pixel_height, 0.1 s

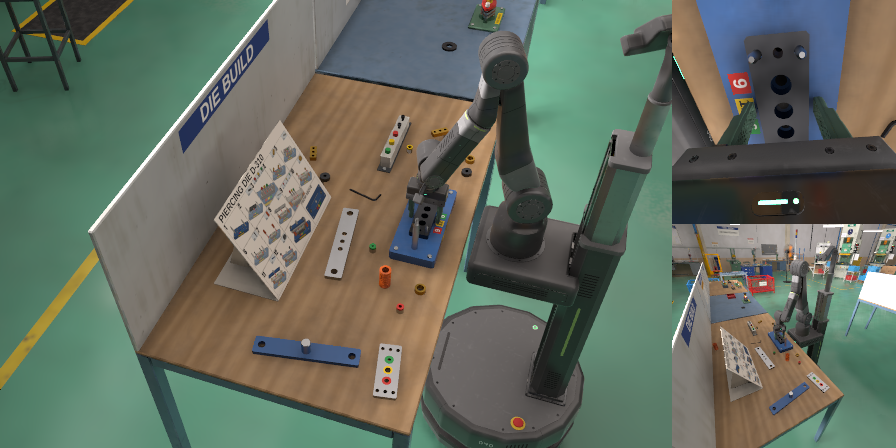R 235 1448 1431, 0 100 1, -95 0 32, 68. Base. Camera 1493, -1 72 70, 100 2 0

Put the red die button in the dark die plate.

R424209069500500500470 B500500500
